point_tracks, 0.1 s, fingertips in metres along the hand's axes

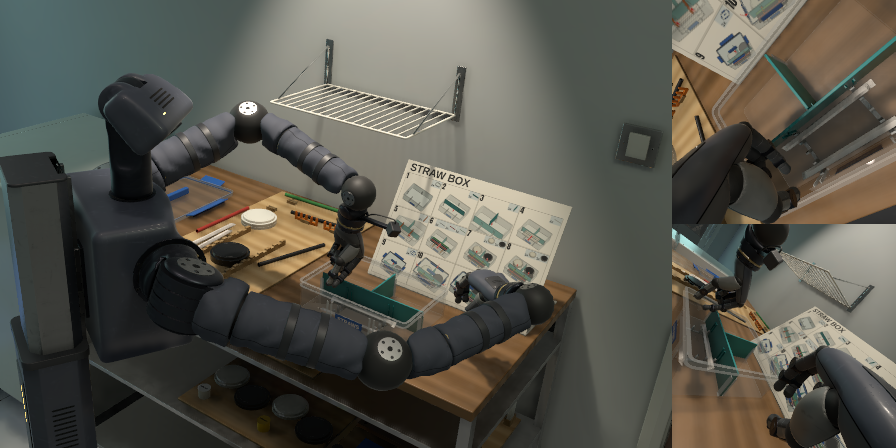R 266 169 1527, -21 57 79, -26 -82 52, 26, tips 15 26 124, 24 67 125, 6 67 125, -10 40 66, -22 39 59. L -4 126 1653, -52 85 6, -37 -16 -92, 8, tips 15 -30 124, 15 -62 126, 7 -44 68, -10 -41 61, -22 -40 55. Base. Camera 1705, 6 -90 -43
0: (487.4, 275.6, 1.431)
1: (469.4, 315.7, 1.515)
2: (461.5, 296.0, 1.539)
3 thumb: (0.015, 0.026, 0.124)
4 index: (0.024, 0.067, 0.125)
5 middle: (0.006, 0.067, 0.125)
6 ring: (-0.010, 0.040, 0.066)
7 little: (-0.022, 0.039, 0.059)
10: (361.3, 234.0, 1.646)
11: (330.6, 279.6, 1.640)
12: (335.3, 280.8, 1.666)
13 thumb: (0.015, -0.030, 0.124)
14 index: (0.015, -0.062, 0.126)
15 middle: (0.007, -0.044, 0.068)
16 ring: (-0.010, -0.041, 0.061)
17 little: (-0.022, -0.040, 0.055)
base: (0.000, 0.000, 0.000)

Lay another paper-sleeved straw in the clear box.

0: (487.2, 275.4, 1.431)
1: (469.3, 315.7, 1.514)
2: (461.4, 295.9, 1.538)
4 index: (0.024, 0.068, 0.126)
5 middle: (0.006, 0.068, 0.125)
6 ring: (-0.010, 0.041, 0.066)
7 little: (-0.021, 0.039, 0.060)
10: (355.1, 219.9, 1.647)
11: (324.4, 265.2, 1.648)
12: (329.8, 266.6, 1.670)
13 thumb: (0.015, -0.033, 0.124)
14 index: (0.015, -0.061, 0.126)
15 middle: (0.006, -0.044, 0.071)
16 ring: (-0.010, -0.041, 0.063)
17 little: (-0.022, -0.040, 0.058)
